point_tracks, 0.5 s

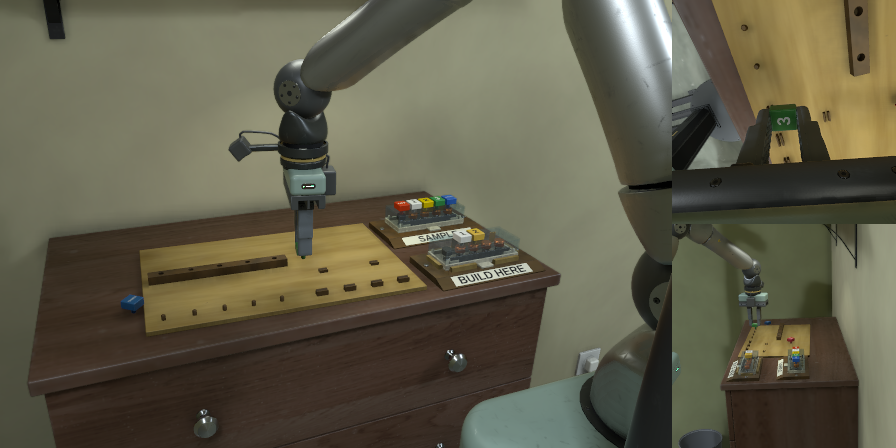R -48 27 838, -2 92 38, -18 -38 91, 23. Base. Camera 433, 2 -92 -38
0: (302.1, 163.3, 0.792)
1: (304.3, 247.7, 0.818)
2: (300.7, 235.8, 0.857)
base: (0.000, 0.000, 0.000)

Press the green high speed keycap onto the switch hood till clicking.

0: (366.3, 151.0, 0.823)
1: (359.4, 229.1, 0.862)
2: (367.3, 225.3, 0.876)
